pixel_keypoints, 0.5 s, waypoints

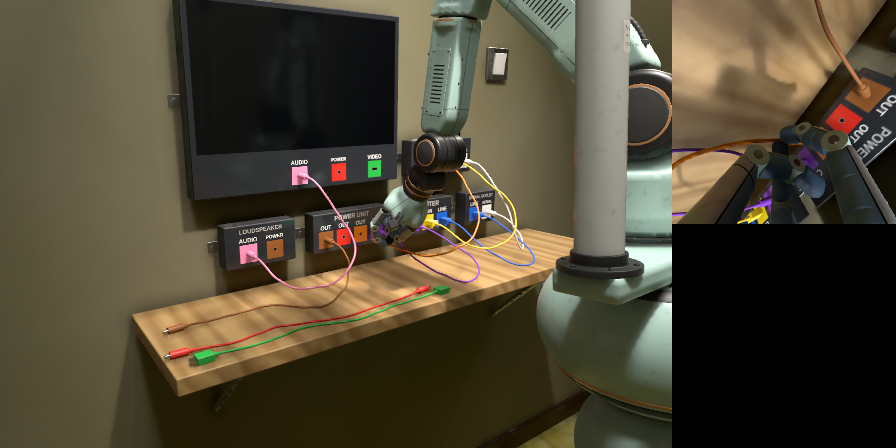R 109 40 1102, -34 69 63, -49 -71 51, 14, tips 0 28 102, 8 -1 141, -8 0 141. Base. Camera 1171, -1 -98 -22

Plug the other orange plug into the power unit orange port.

R559464530542531528533512532t500500500i482498489m518497489 B500500500
